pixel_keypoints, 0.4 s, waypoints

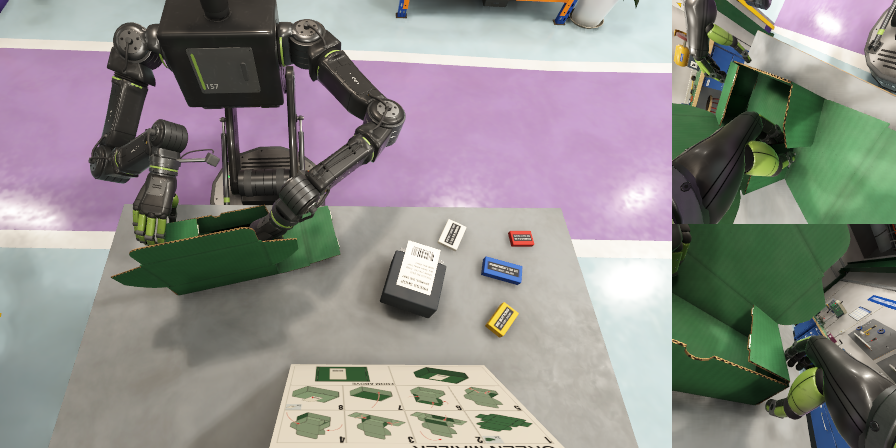R -402 19 875, -20 74 64, -3 65 -76, 63, tips 15 8 125, 21 86 126, 4 85 126, -13 86 121, -27 88 109. L -157 70 904, 9 73 68, 99 4 -16, 0, tips 19 -42 124, 22 -57 125, 5 -50 124, -12 -50 122, -27 -52 109. Base. Camera 1657, 2 -46 -89

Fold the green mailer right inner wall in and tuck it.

R316450497329496494325529503t500500500i503497500m500500500r500500500l500499500 L424488506440542505430542507t500473487i498516493m500504498r500500500l500499500 B500500500
